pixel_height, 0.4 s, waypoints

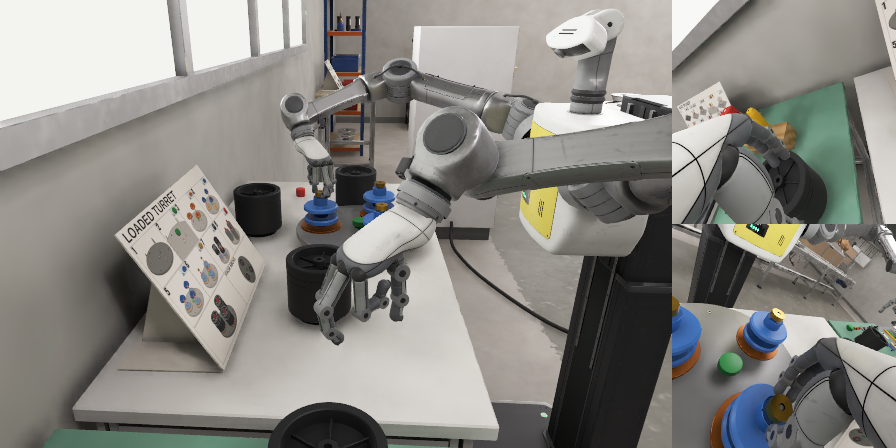R -44 417 1269, -1 100 0, 55 0 -83, 33, tips 15 26 134, 26 75 135, 6 76 135, -11 44 69. L 35 333 507, 0 100 0, 88 0 48, 71, tips 12 -8 134, 26 -94 135, 7 -94 136, -11 -44 71. Base. Camera 568, 0 38 93, 100 0 0

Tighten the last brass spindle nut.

R320189151502400499501t500500500i500500500m501500500r500500502 L364318235500500500501t500500500i500500500m500500500r500500499 B500500500
